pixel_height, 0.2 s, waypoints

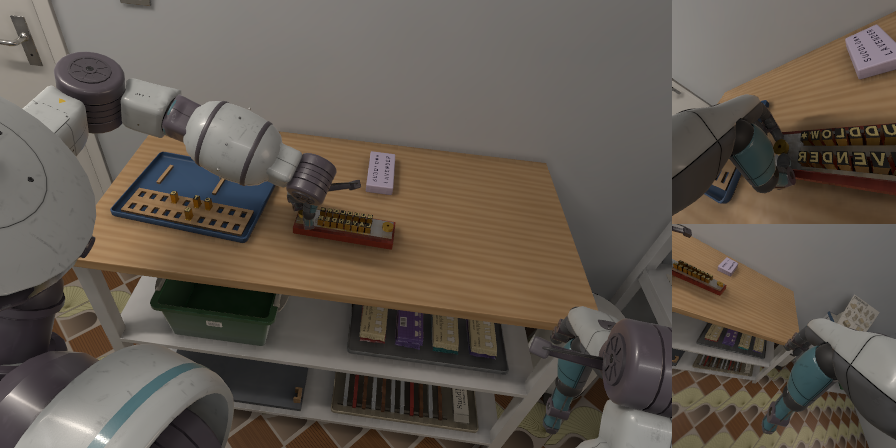R 355 594 328, 0 100 0, 43 0 90, 119, tips 21 -13 152, 30 130 154, 6 130 155. L -34 802 859, -1 100 3, 34 4 -94, 13, tips 24 -35 133, 26 -81 135, 9 -54 93. Base. Camera 831, 4 69 72, 100 -6 0

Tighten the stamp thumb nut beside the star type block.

R559375237t500500500 L302216029500500500497t500496500i500499500m499500501 B500500500
